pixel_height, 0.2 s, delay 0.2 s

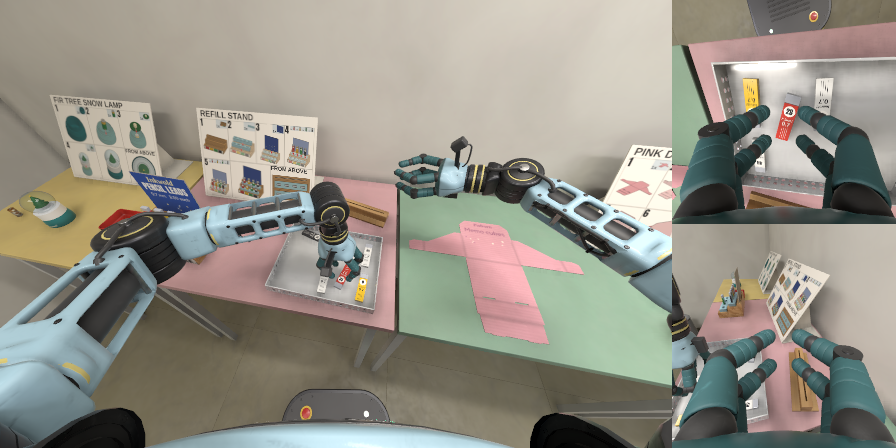R 162 334 442, -86 26 44, 44 -5 90, 16, tips 19 -16 131, 19 16 131, -19 16 132, -19 -16 131. L 14 515 285, 13 99 -7, -96 14 25, 28, tips 19 22 131, 19 -22 131, -19 -22 131, -19 22 131. Base. Head 1 49. Camera 583, 0 76 65, 100 0 0

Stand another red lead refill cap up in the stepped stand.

R402174249500500500501t500499500i500501500m500500500r500500500 L341272056510524513500t500499500i500500500m500500500r500500500 B500500500
